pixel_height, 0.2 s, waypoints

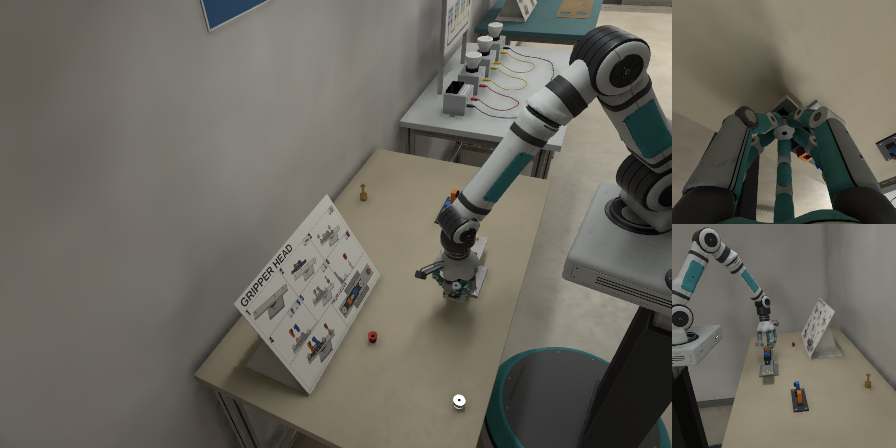R 228 913 809, 8 98 16, 55 -18 82, 22, tips 0 -18 146, 18 -5 146, 11 16 147, -11 16 148, -18 -6 146. Base. Camera 1004, -6 64 77, 100 9 0

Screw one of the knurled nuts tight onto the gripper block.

R455284091505545507485t500508496i492501496m494492495r505488493l511504494 B500500500
